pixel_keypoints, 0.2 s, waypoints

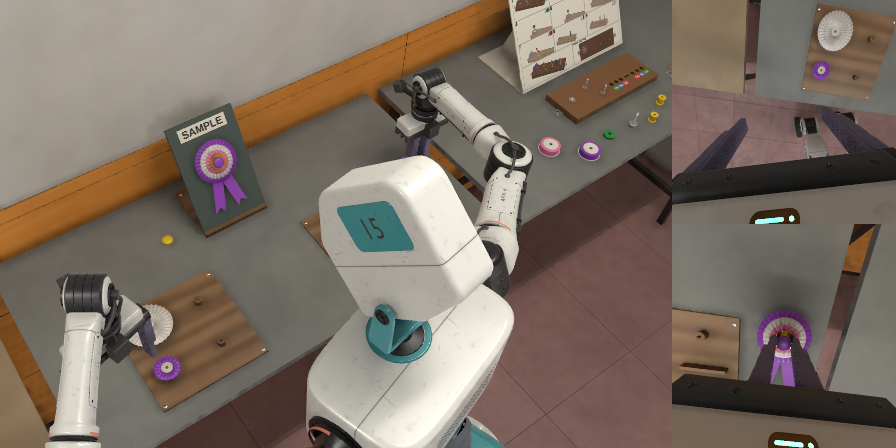R 201 -159 1954, -4 62 78, 82 -43 38, 25. L -370 262 1318, -4 62 79, 61 -60 51, 128. Base. Camera 2251, 4 -62 -79

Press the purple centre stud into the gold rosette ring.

R584356503572411503584403502
